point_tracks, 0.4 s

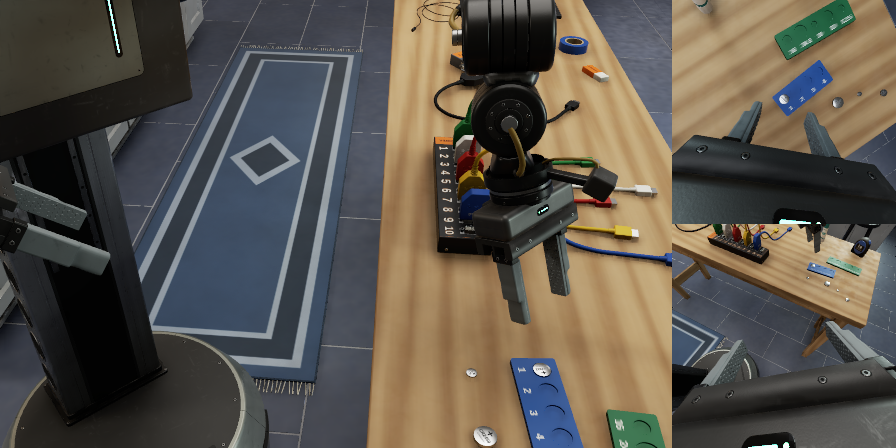R -239 12 631, 74 36 57, 47 32 -82, 110. L 224 81 740, 25 92 31, -78 38 -50, 60. Camera 610, 0 -80 -61
0: (-57.3, 185.2, 0.562)
1: (69.5, 214.1, 0.684)
2: (92.5, 261.0, 0.577)
10: (520.8, 194.8, 0.703)
11: (515.5, 312.8, 0.720)
12: (561.0, 281.1, 0.760)

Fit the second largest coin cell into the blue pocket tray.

0: (-57.1, 185.2, 0.562)
1: (69.6, 214.1, 0.684)
2: (92.6, 261.0, 0.577)
10: (514.9, 181.1, 0.701)
11: (509.4, 299.6, 0.719)
12: (555.2, 268.6, 0.759)
